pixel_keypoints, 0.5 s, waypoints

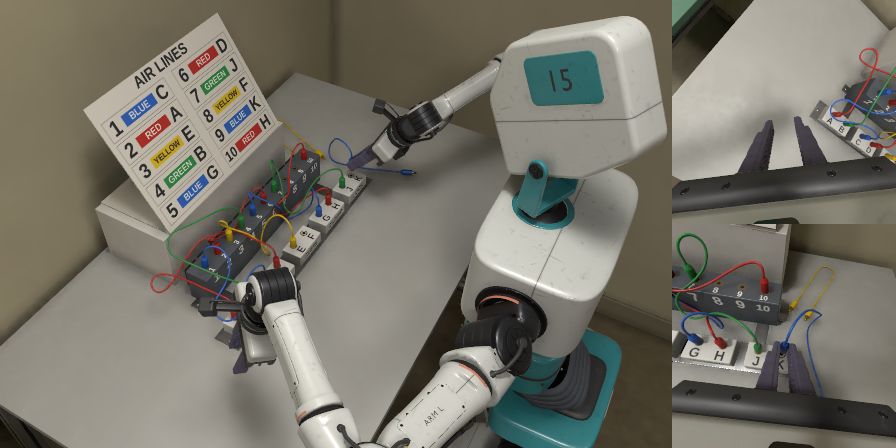R 47 -153 1659, -57 30 77, 48 -63 60, 14. L -173 233 1182, -31 53 79, -23 -85 47, 36. Base. Camera 1173, 1 -69 -72

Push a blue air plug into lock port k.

R547381503516413505520406500 L416654500 B500500500
